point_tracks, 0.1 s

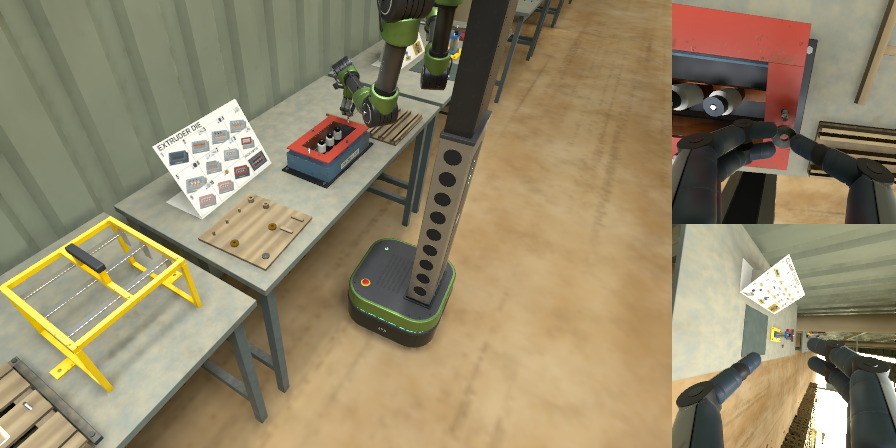R 442 -939 1889, 10 -38 92, 4 -92 -39, 50, tips 0 -34 145, 12 33 147, -12 33 146. L 64 -489 1766, -1 73 68, 51 -58 63, 12, tips 0 14 129, 12 -15 131, -12 -15 131. Base. Camera 1846, 1 -73 -68
0: (431.1, 23.2, 1.779)
1: (427.1, 33.3, 1.903)
2: (429.1, 16.9, 1.875)
3: (0.000, -0.034, 0.145)
4: (0.012, 0.033, 0.147)
5: (-0.012, 0.033, 0.146)
10: (350.5, 86.7, 1.685)
11: (351.3, 111.3, 1.776)
12: (347.7, 114.3, 1.756)
13: (0.000, 0.014, 0.129)
14: (0.012, -0.015, 0.131)
15: (-0.012, -0.015, 0.131)
base: (0.000, 0.000, 0.000)

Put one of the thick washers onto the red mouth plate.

0: (431.1, 23.3, 1.779)
1: (427.1, 33.4, 1.902)
2: (429.1, 16.8, 1.875)
5: (-0.012, 0.033, 0.147)
10: (349.4, 87.6, 1.687)
11: (349.9, 112.5, 1.776)
12: (347.7, 114.4, 1.763)
13: (0.000, 0.011, 0.127)
14: (0.012, -0.013, 0.129)
15: (-0.012, -0.013, 0.130)
